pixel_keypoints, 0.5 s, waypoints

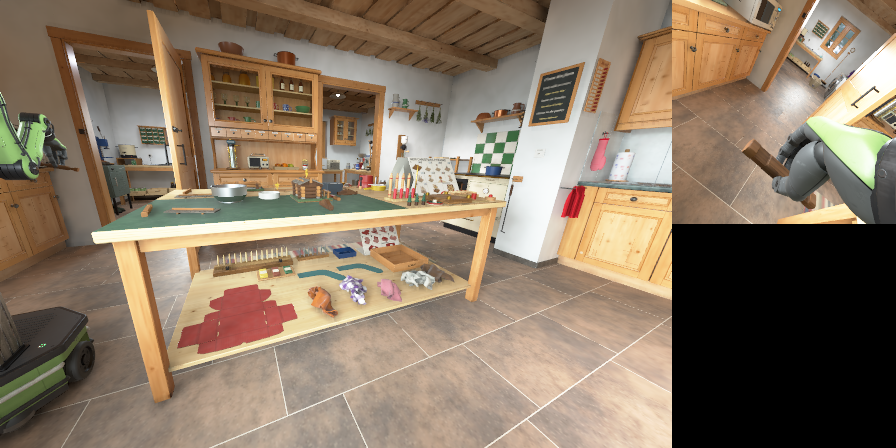R -1431 -304 1149, -3 96 28, -47 -26 85, 15, tips 15 31 124, 24 61 125, 6 61 125, -10 43 56. Base. Camera 988, 2 -96 -27

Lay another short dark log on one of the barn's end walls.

R215373500221411506223410494t503513496i499492498m500493497r500500500 B658485384
